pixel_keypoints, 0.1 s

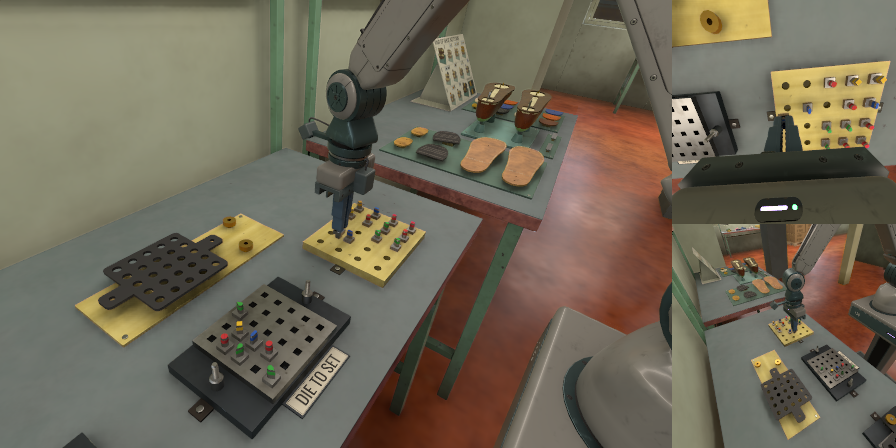R 8 -4 669, -10 83 55, 54 -42 73, 4. Base. Camera 448, 9 -83 -55

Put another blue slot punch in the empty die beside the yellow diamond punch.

R498395422488499432494492427 B500500500
